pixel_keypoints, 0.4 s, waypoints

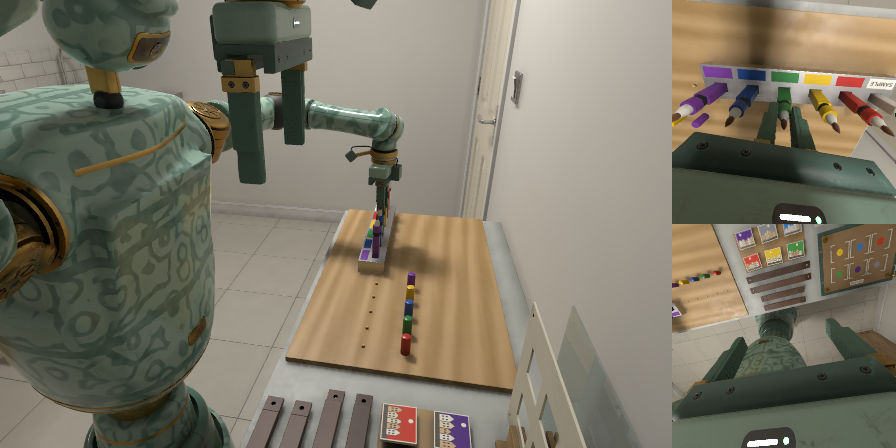R -56 -70 407, 0 90 43, -20 43 -88, 110. L 122 -50 1157, 1 90 43, 35 -40 84, 18. Base. Camera 590, -1 -90 -43

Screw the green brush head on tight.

R430172500 L546406500550470490540472511 B500500500
